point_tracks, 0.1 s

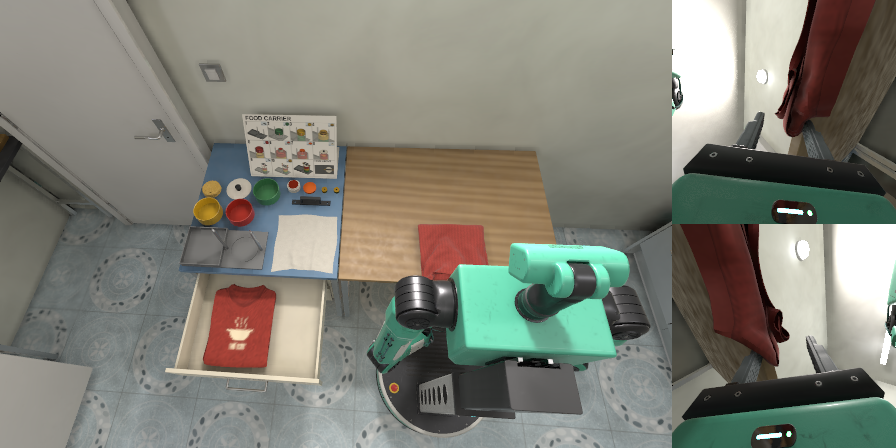R 600 305 1457, 1 -93 -37, -7 37 -93, 64. L 373 295 1482, 0 -92 -39, 7 -39 92, 57. Base. Camera 1625, -5 -45 -89
0: (478.8, 323.0, 1.502)
1: (480.3, 292.8, 1.496)
2: (486.7, 304.6, 1.419)
10: (423.0, 318.7, 1.529)
11: (424.4, 289.6, 1.517)
12: (427.4, 300.3, 1.447)
base: (0.000, 0.000, 0.000)

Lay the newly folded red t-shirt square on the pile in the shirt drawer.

0: (478.8, 323.0, 1.503)
1: (480.3, 292.8, 1.496)
2: (486.8, 304.7, 1.419)
10: (423.3, 319.3, 1.524)
11: (424.5, 289.5, 1.516)
12: (427.9, 301.6, 1.437)
